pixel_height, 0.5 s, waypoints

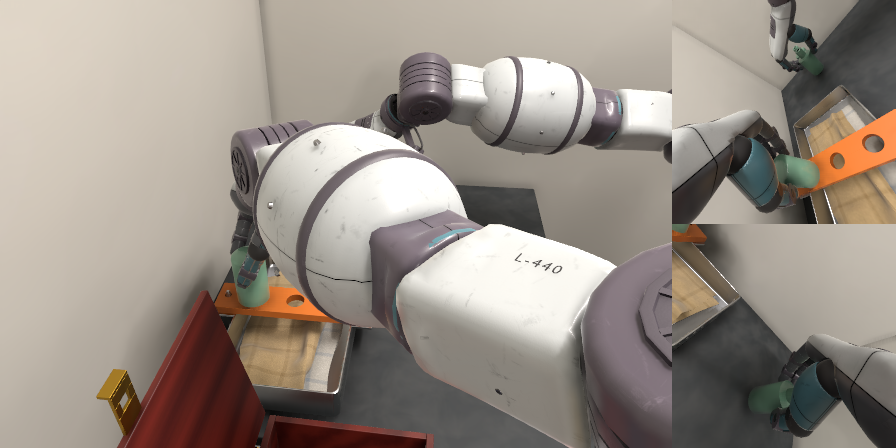R 33 532 917, 11 92 37, -96 0 28, 40, tips 21 24 153, 30 85 155, 6 83 154. L -142 490 631, -39 92 -3, 6 0 -100, 41, tips 22 -24 153, 30 -88 155, 5 -83 154. Base. Camera 622, -2 57 82, 100 3 0

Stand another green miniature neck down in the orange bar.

R371161149462503514485t502526494i499483495m500492497 L247253143500500500513t500506500i500492500m500489500 B500500500
